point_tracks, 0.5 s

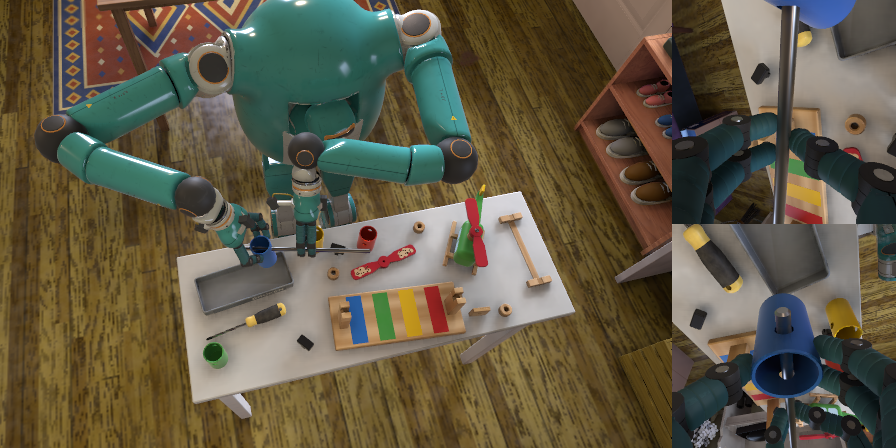R -167 50 1107, 37 42 83, 4 -90 44, 36, tips 0 -26 145, 12 27 146, -12 27 146. L -62 53 1118, -2 84 55, 3 -55 84, 5, tips 0 11 145, 12 -11 146, -12 -11 146. Base. Camera 1238, 6 -44 -90
0: (228.9, 222.5, 1.008)
1: (257.2, 257.6, 1.095)
2: (259.9, 234.1, 1.120)
3: (0.000, -0.026, 0.145)
4: (0.012, 0.027, 0.146)
5: (-0.012, 0.027, 0.146)
10: (306.0, 200.3, 1.052)
11: (307.1, 243.8, 1.128)
12: (306.3, 250.4, 1.107)
13: (0.000, 0.011, 0.145)
14: (0.012, -0.011, 0.146)
15: (-0.012, -0.011, 0.146)
base: (0.000, 0.000, 0.000)

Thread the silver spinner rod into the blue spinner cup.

0: (228.6, 222.3, 1.008)
1: (257.5, 254.3, 1.098)
2: (259.5, 237.0, 1.116)
3: (0.000, 0.006, 0.131)
4: (0.012, -0.002, 0.135)
5: (-0.012, -0.001, 0.135)
10: (306.2, 200.3, 1.052)
11: (307.6, 241.9, 1.134)
12: (306.2, 252.4, 1.101)
13: (0.000, 0.020, 0.145)
14: (0.012, -0.019, 0.146)
15: (-0.012, -0.019, 0.146)
